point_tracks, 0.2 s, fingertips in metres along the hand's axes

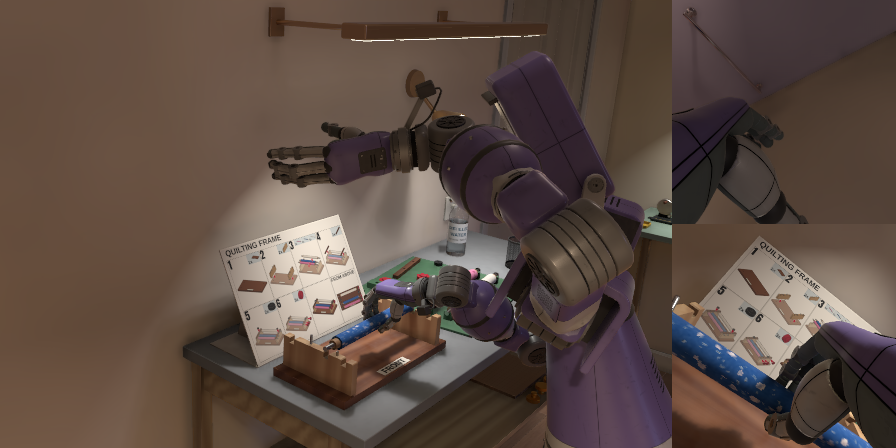R 88 217 1625, -37 76 53, -69 -60 39, 26, tips 15 26 124, 21 66 125, 4 67 125, -13 66 121. L -50 -122 1088, -76 -22 61, 64 -46 62, 96, tips 15 12 123, 21 -106 124, 4 -106 125, -13 -107 122. Base. Camera 805, 4 -95 -30
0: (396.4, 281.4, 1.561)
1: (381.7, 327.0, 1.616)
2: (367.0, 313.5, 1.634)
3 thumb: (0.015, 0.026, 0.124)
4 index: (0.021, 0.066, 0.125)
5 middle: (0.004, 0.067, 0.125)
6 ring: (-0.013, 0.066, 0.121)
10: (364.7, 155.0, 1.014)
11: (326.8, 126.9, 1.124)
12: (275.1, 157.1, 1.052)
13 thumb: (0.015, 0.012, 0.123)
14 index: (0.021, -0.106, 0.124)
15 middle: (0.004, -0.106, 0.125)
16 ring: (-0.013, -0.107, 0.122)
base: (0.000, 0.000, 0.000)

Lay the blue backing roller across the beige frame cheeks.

0: (396.3, 284.2, 1.563)
1: (379.2, 327.4, 1.621)
2: (369.3, 318.2, 1.633)
3 thumb: (0.015, 0.042, 0.120)
4 index: (0.021, 0.058, 0.123)
5 middle: (0.004, 0.063, 0.124)
6 ring: (-0.012, 0.063, 0.120)
10: (364.8, 154.9, 1.014)
11: (326.8, 126.8, 1.123)
12: (275.1, 157.0, 1.051)
